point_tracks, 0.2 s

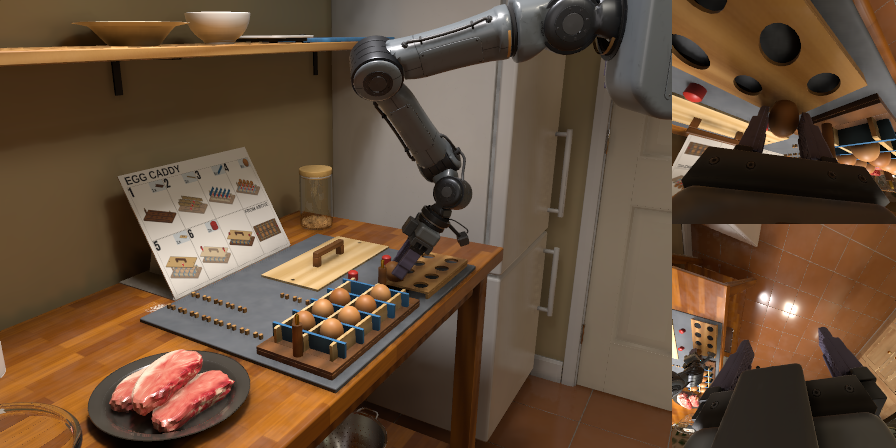R 701 -333 1412, 1 95 30, 100 1 -6, 94. L 142 99 1348, -53 80 29, -5 32 -95, 42. Base. Camera 559, -1 -95 -30
0: (637.8, 29.3, 1.375)
1: (605.8, 82.6, 1.415)
2: (655.2, 82.4, 1.408)
10: (428.4, 224.7, 1.313)
11: (398.7, 272.3, 1.318)
12: (397.2, 261.6, 1.377)
base: (0.000, 0.000, 0.000)

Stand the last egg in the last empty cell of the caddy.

10: (428.2, 224.5, 1.313)
11: (398.7, 273.3, 1.312)
12: (396.9, 260.4, 1.384)
